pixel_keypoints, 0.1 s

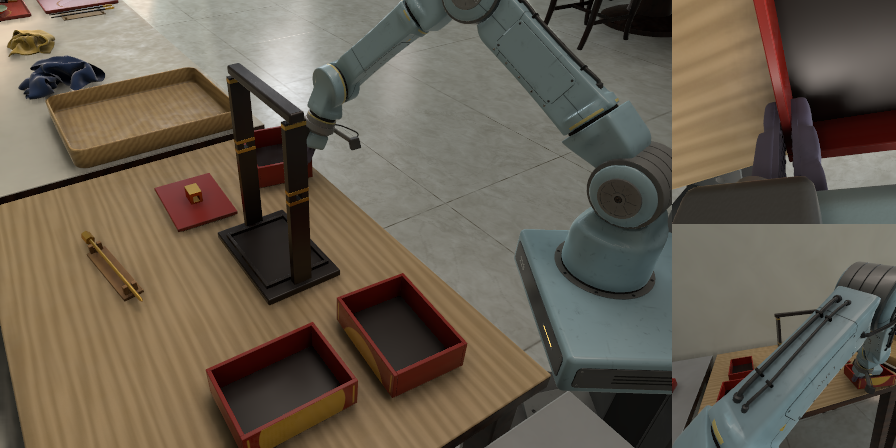R -74 -129 1211, -38 82 43, -37 -57 74, 5. Base. Camera 676, 0 -79 -61

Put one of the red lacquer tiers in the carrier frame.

R486325490466403493464397489 B500500500
